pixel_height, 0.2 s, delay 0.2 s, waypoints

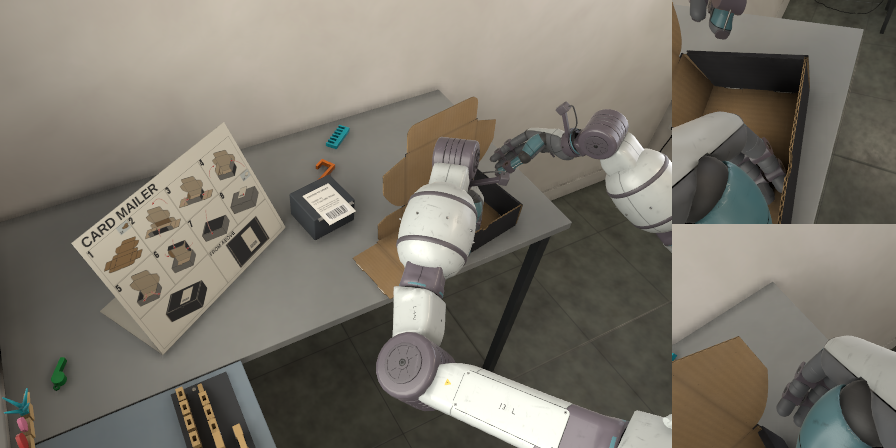R 403 968 1054, -77 62 -13, 14 37 92, 54, tips 21 21 154, 30 95 155, 6 95 155. L 307 1044 865, 1 86 -52, -33 -49 -81, 57, tips 22 -17 153, 30 -95 154, 6 -92 152. Base. Camera 1081, 0 75 66, 100 0 0

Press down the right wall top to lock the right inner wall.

R498165103492491511509t500495500i500506500m500506500 L466245031497500500503t499499500i500498500m500495502 B500500500
